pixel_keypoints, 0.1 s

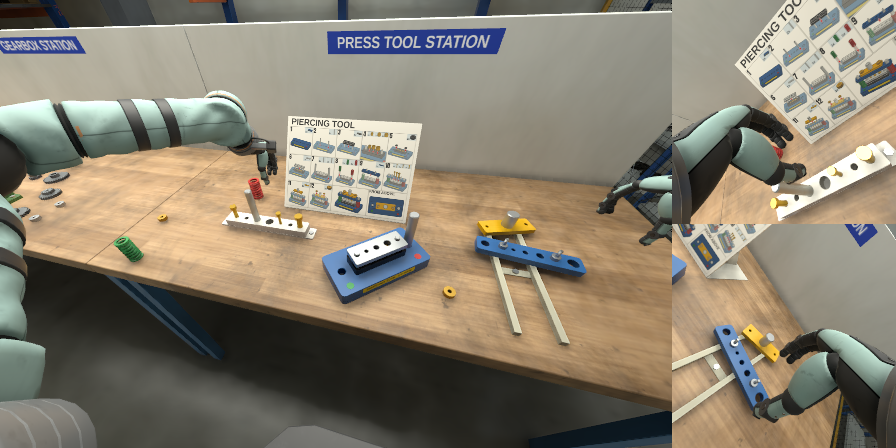R 507 -2 411, 3 73 69, -2 -69 73, 64, tips 13 1 104, 20 77 105, 5 78 105. L -173 -125 607, 4 73 69, -8 69 -72, 31, tips 13 -18 105, 20 -61 105, 6 -61 105. Base. Camera 517, -3 -73 -68

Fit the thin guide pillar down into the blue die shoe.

R853403500812525495765473504t500500500i500500500m500500500 L403361531414435532419422522t500500500i500500500m500500500 B500500500
